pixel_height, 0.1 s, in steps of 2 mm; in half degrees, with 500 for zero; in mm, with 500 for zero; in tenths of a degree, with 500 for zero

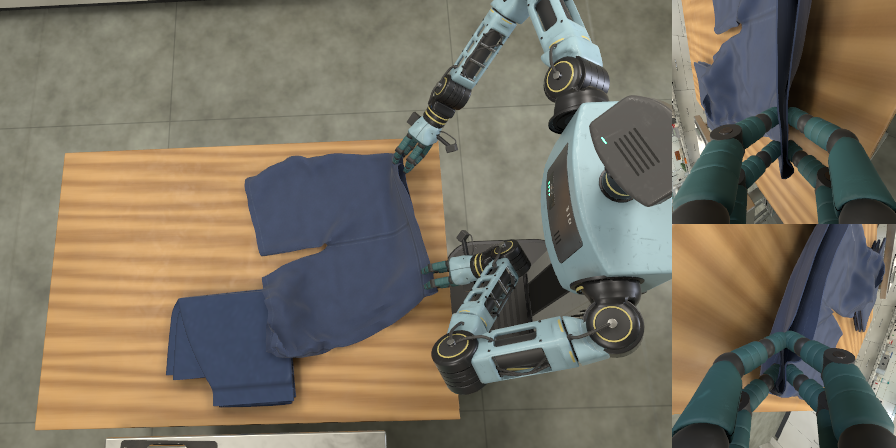R 101 1529 636, -51 68 -53, -47 -73 -49, 0, tips 19 -3 130, 19 6 133, -19 6 133, -19 -7 133. L 155 1531 335, -74 67 -4, 66 73 15, 0, tips 19 7 132, 19 -7 133, -19 -8 132, -19 5 133. Base. Camera 2420, -5 95 30, 100 5 0

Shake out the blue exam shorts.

R411164435501498499500t500527480i500456462m500457462r500545461 L437277435501500498500t500468479i500545462m500542465r500457462 B500500500
